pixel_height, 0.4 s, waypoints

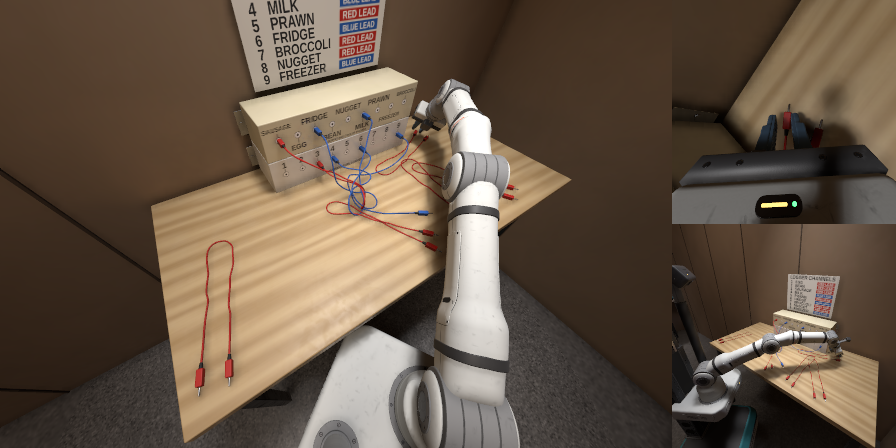R 323 457 845, -9 78 62, 91 31 -26, 20. Base. Head 26 52. Camera 491, 0 78 62, 100 0 0

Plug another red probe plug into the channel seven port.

R416131016501500499500 B500500500
